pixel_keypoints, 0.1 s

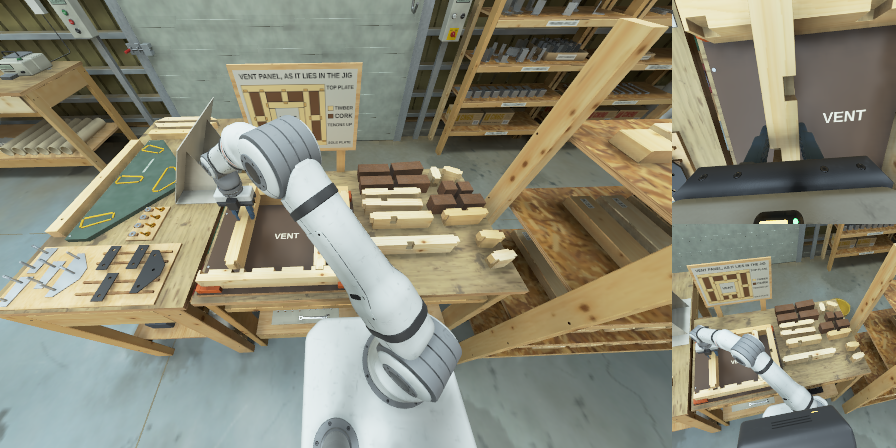R -319 -30 787, 0 61 79, 100 -3 2, 37. Base. Head -2 52. Camera 718, 0 -62 -79

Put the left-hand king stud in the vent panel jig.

R399454516404490513416490513 B500500500 E500499
